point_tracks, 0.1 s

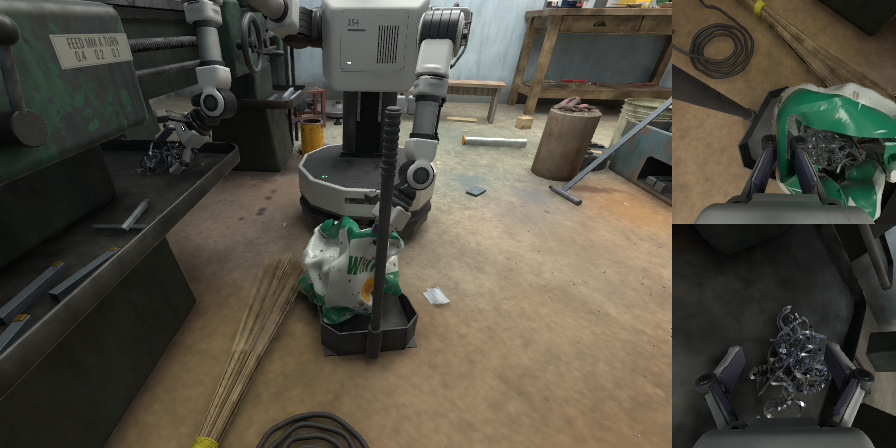R -457 -183 880, -78 52 35, -47 -85 23, 96. L 76 69 796, -51 85 13, -53 -44 73, 1. Camera 733, 0 -86 -52
0: (193.1, 127.2, 0.838)
1: (172.7, 172.6, 0.866)
2: (157.7, 138.0, 0.893)
10: (392.5, 209.1, 0.781)
11: (363.6, 249.1, 0.804)
12: (368.7, 253.3, 0.789)

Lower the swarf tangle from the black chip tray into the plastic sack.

0: (200.2, 126.9, 0.844)
1: (179.9, 172.1, 0.872)
2: (164.9, 137.9, 0.899)
10: (392.6, 209.0, 0.780)
11: (363.7, 249.0, 0.804)
12: (368.7, 253.2, 0.789)
